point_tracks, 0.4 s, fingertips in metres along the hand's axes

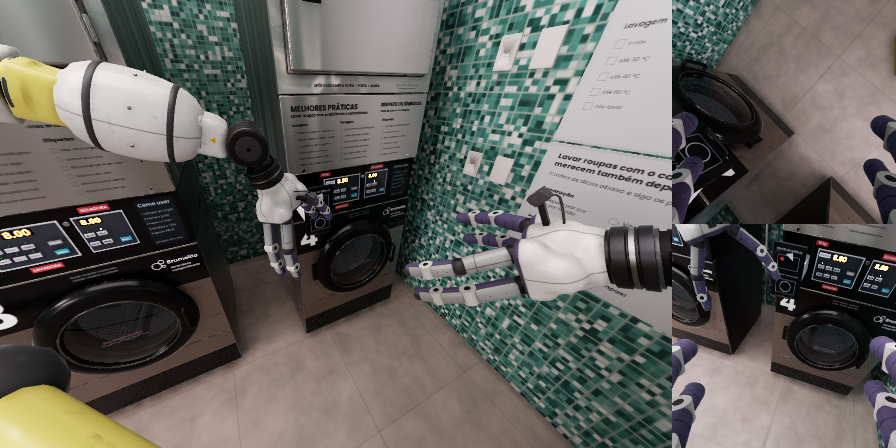R 254 64 510, -55 8 83, 72 -46 52, 202, tips 29 -117 235, 29 116 235, -29 116 235, -29 -116 235. L -97 51 718, 29 68 67, -36 73 -58, 202, tips 29 117 235, 29 -117 235, -29 -117 234, -29 117 235. Camera 1403, 0 -85 -52
0: (509.6, 252.8, 0.410)
1: (420.9, 279.7, 0.452)
2: (466.9, 228.2, 0.567)
3 thumb: (0.029, -0.117, 0.235)
4 index: (0.029, 0.116, 0.235)
5 middle: (-0.029, 0.116, 0.235)
6 ring: (-0.029, -0.116, 0.235)
10: (288.7, 212.4, 0.638)
11: (288.2, 268.3, 0.654)
12: (318.8, 214.6, 0.783)
13 thumb: (0.029, 0.117, 0.235)
14 index: (0.029, -0.117, 0.235)
15 middle: (-0.029, -0.117, 0.234)
16 ring: (-0.029, 0.117, 0.235)

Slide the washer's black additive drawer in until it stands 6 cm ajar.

0: (509.3, 252.8, 0.410)
1: (420.6, 279.6, 0.452)
2: (466.5, 228.1, 0.567)
10: (299.6, 209.7, 0.675)
11: (294.6, 261.7, 0.698)
12: (327.5, 212.6, 0.818)
14 index: (0.029, -0.117, 0.234)
